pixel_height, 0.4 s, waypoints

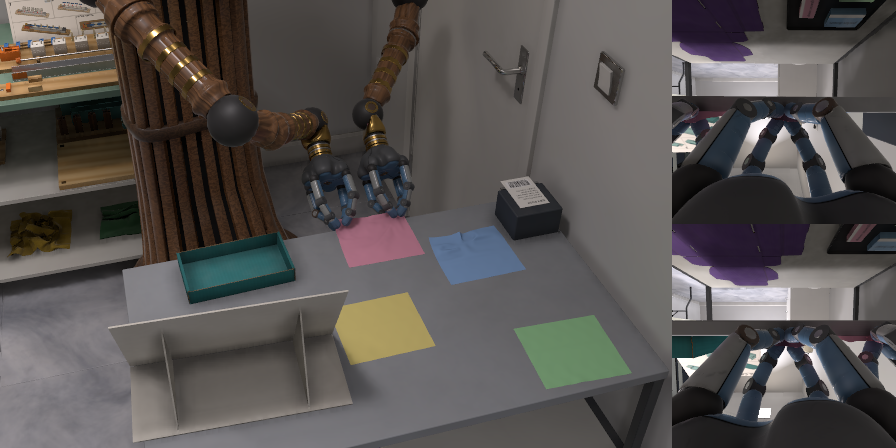R -2 1287 1612, 24 50 -83, 78 -61 -15, 11, tips 0 -11 178, 12 1 178, 0 20 176, -13 2 178. L 141 1288 1653, 23 50 -83, 58 62 53, 7, tips 0 14 177, 13 1 176, 0 -13 177, -12 0 177. Base. Camera 1296, 0 62 78, 100 1 0

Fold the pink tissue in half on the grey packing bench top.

R338222008501500500498t500502499i498499499m500500500r503498498 L395212008500500500493t500498499i497499499m500503499r503500499 B500500500
